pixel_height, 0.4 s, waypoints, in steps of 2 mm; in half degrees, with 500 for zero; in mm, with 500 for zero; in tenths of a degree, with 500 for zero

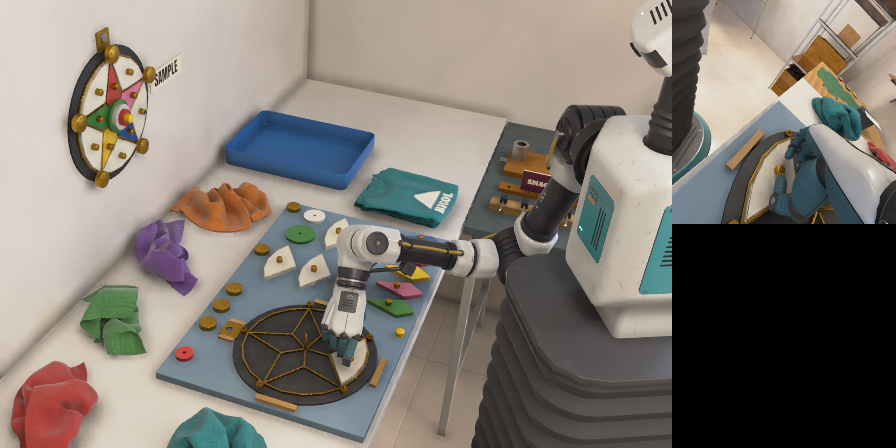R 85 1097 1183, -1 100 -3, -19 -4 -98, 16, tips 17 25 106, 17 68 108, 6 45 67, -10 42 58, -22 40 53. Base. Camera 1938, 3 55 83, 100 -5 0

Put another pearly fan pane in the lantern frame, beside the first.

R349320437501485500501t500500501i500501500m500499507r500499505l501499504 B500501500
